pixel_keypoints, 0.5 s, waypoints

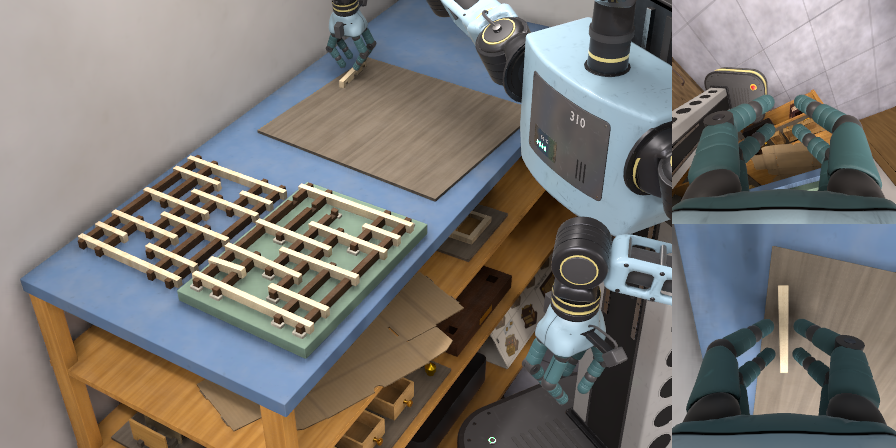R 39 -385 2274, 12 71 69, 88 24 -40, 19, tips 18 -18 131, 19 18 131, -19 18 131, -19 -18 131. L 305 211 1302, 5 80 60, -88 32 -35, 20, tips 19 18 131, 19 -18 131, -19 -18 131, -19 18 131. Base. Camera 1911, -6 -80 -60

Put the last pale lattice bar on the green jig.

R511206507510268506522272508i500500500m500500500r500500500 L734634500t500499500i500500500m500501500r500500500 B500500500
